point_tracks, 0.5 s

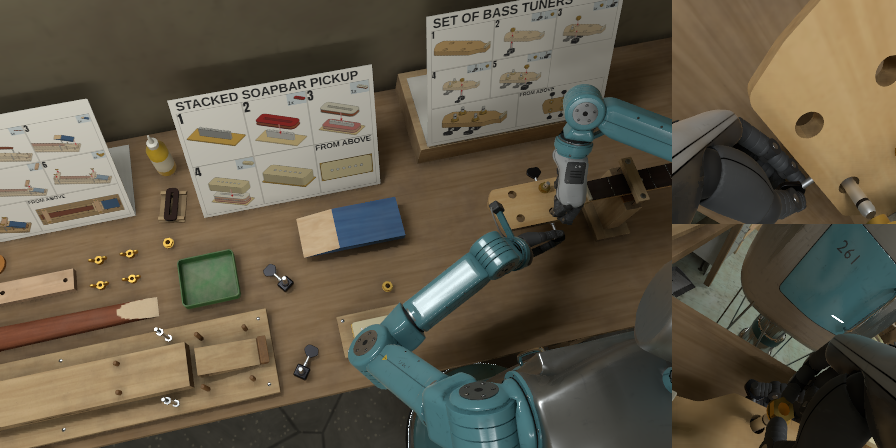R 444 -36 1179, 0 37 93, -7 93 -37, 8, tips 18 30 107, 18 62 108, 6 44 69. L 452 25 1214, 92 -32 22, 8 -41 -91, 0, tips 15 -39 124, 25 -54 126, 6 -55 125. Base. Camera 1273, 0 -36 -93
0: (580.0, 178.7, 1.068)
1: (556.2, 198.5, 1.184)
2: (557.2, 211.2, 1.174)
3: (0.018, 0.030, 0.107)
4: (0.018, 0.062, 0.108)
5: (0.006, 0.044, 0.069)
10: (504.7, 254.4, 1.187)
11: (556.8, 233.4, 1.205)
12: (552.7, 237.1, 1.223)
13: (0.015, -0.039, 0.124)
14: (0.025, -0.054, 0.126)
15: (0.006, -0.055, 0.125)
base: (0.000, 0.000, 0.000)

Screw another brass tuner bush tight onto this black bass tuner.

0: (573.3, 178.9, 1.071)
1: (555.8, 200.9, 1.186)
2: (556.5, 210.0, 1.178)
3: (0.017, 0.033, 0.105)
4: (0.018, 0.057, 0.106)
10: (504.8, 254.5, 1.187)
11: (556.8, 233.5, 1.205)
12: (552.7, 237.3, 1.223)
13: (0.017, -0.054, 0.118)
14: (0.022, -0.045, 0.122)
15: (0.006, -0.049, 0.123)
